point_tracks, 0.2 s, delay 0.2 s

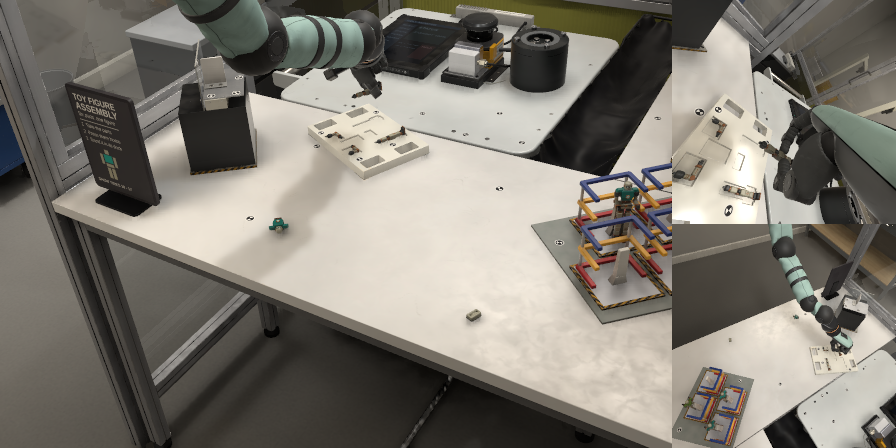R 75 -269 1582, 38 63 68, -29 -62 73, 0, tips 16 35 108, 22 55 109, 5 45 63, -12 43 56, -28 39 52. Base. Camera 847, -8 -80 -59
0: (350.4, 44.8, 1.500)
1: (373.3, 93.3, 1.575)
2: (370.1, 88.5, 1.590)
3: (0.016, 0.035, 0.108)
4: (0.022, 0.055, 0.109)
5: (0.005, 0.045, 0.063)
6: (-0.012, 0.043, 0.056)
7: (-0.028, 0.039, 0.052)
base: (0.000, 0.000, 0.000)

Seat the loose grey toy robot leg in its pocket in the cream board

0: (350.6, 44.9, 1.500)
1: (373.5, 93.5, 1.575)
2: (370.3, 88.6, 1.590)
3: (0.017, 0.041, 0.106)
4: (0.022, 0.050, 0.106)
7: (-0.027, 0.039, 0.052)
base: (0.058, 0.047, 0.002)
